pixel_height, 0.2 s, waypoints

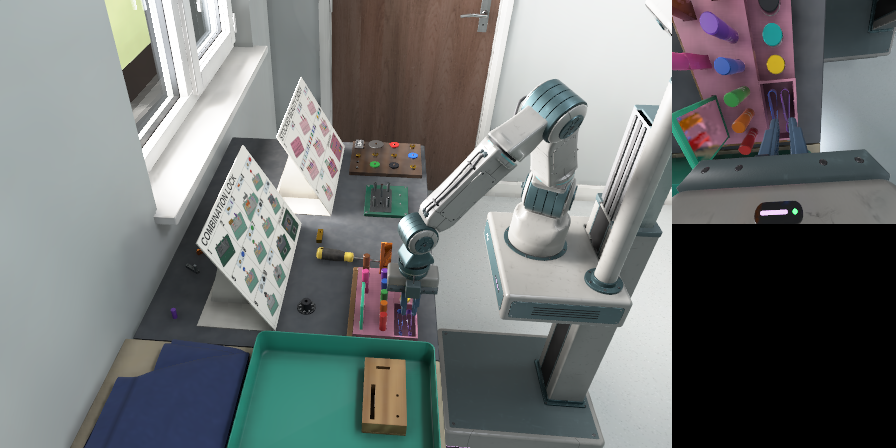R 168 935 882, 0 100 -1, 100 0 -9, 13. Base. Camera 1005, 0 61 79, 100 0 0

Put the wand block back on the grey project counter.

R406308098500500500500 B500500500
